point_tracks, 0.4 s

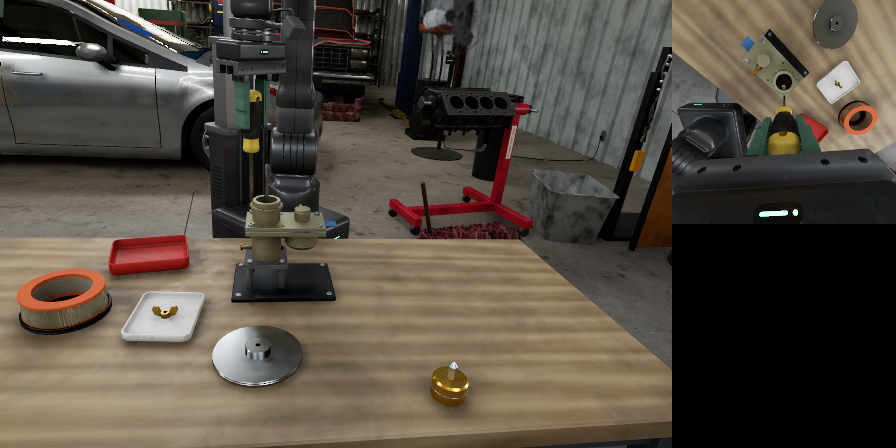R -137 -171 757, -7 92 39, -55 29 -78, 32. Base. Camera 439, 7 -92 -39
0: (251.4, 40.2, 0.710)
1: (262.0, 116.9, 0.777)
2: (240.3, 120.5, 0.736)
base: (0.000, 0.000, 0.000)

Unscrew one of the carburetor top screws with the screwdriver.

0: (249.4, 40.0, 0.709)
1: (262.8, 119.3, 0.758)
2: (237.1, 117.9, 0.755)
